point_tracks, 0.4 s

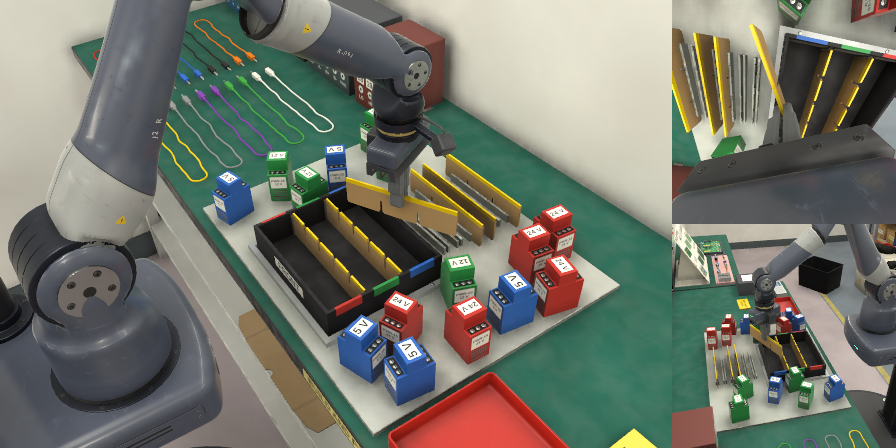R 97 -41 1011, 7 75 66, -52 59 -62, 2. Base. Camera 756, -7 -76 -65
0: (397.6, 130.4, 0.932)
1: (401.2, 192.2, 1.018)
2: (394.6, 200.2, 1.005)
base: (0.000, 0.000, 0.000)

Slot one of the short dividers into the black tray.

0: (380.5, 147.4, 0.904)
1: (381.9, 209.5, 0.990)
2: (382.0, 218.2, 0.975)
